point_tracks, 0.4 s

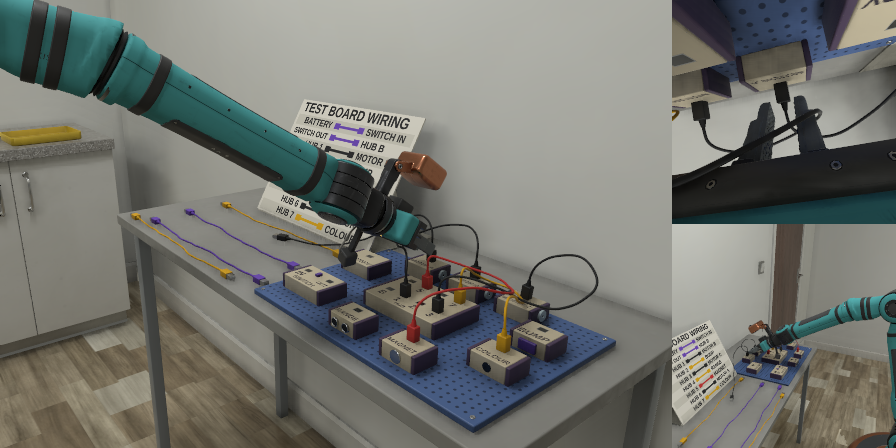R 151 38 1062, 64 39 67, -62 -25 74, 22. Camera 1199, 0 -95 -31
0: (380.5, 217.7, 0.982)
1: (429.1, 247.5, 1.046)
2: (411.9, 241.1, 1.077)

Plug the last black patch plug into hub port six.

0: (356.0, 172.0, 0.944)
1: (398.0, 215.6, 1.013)
2: (380.9, 207.8, 1.042)
